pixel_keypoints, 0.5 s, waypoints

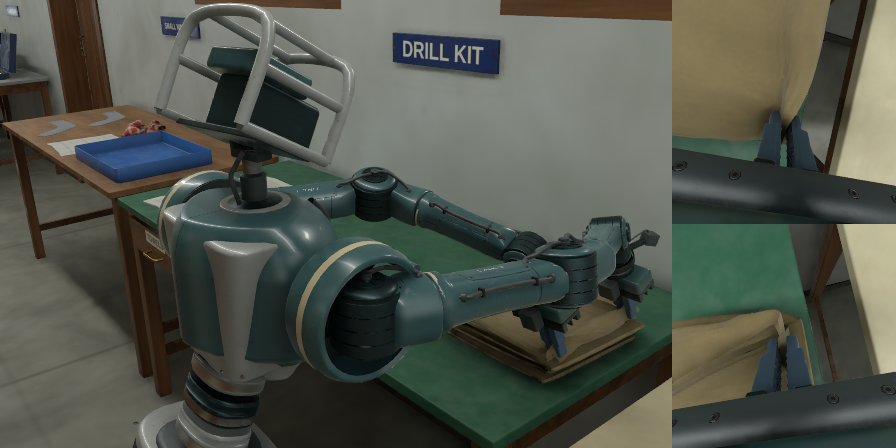R 568 168 1329, 40 72 57, 59 27 -76, 8. L 394 221 1217, 38 82 43, 57 16 -81, 8. Base. Camera 1519, -4 -94 -35

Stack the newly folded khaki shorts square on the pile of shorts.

R777566500777621505799634495 L701606501728690495707678507 B500500500
